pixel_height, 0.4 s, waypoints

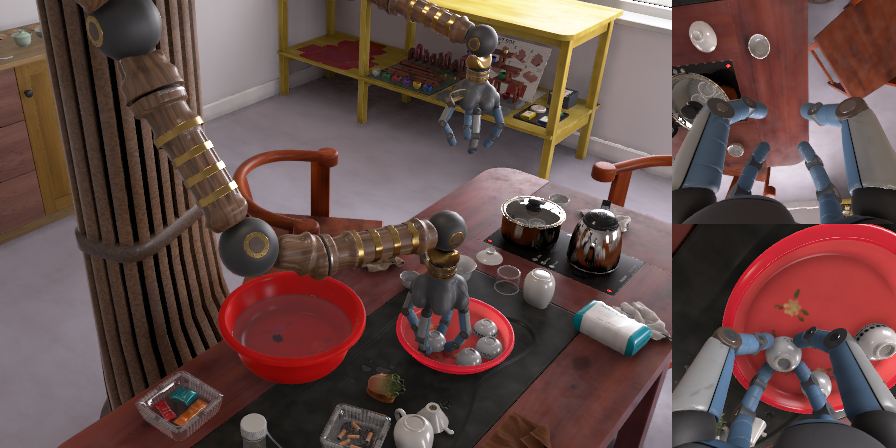R 235 1090 1300, 0 100 0, 84 0 -54, 47, tips 0 -33 179, 32 -1 179, 1 34 179, -34 0 179. L 384 890 1907, 0 100 0, -100 0 3, 72, tips 0 46 179, 46 0 179, 0 -46 179, -45 0 179. Base. Camera 1108, 1 52 85, 100 -2 0

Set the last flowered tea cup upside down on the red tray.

R434335024484498496510t500494500i505501500m499504500r495499500 L469140218499501500500t500499500i500500501m500500500r500500500 B501500500
